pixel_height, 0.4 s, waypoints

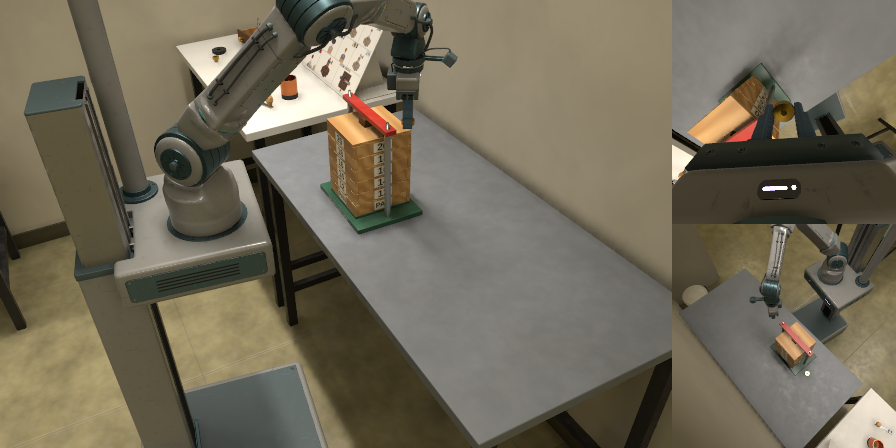R 130 631 1248, 1 100 0, -14 0 -99, 28. Base. Camera 950, -3 59 81, 100 5 0

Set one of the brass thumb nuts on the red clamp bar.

R390106331500437500472 B500500500
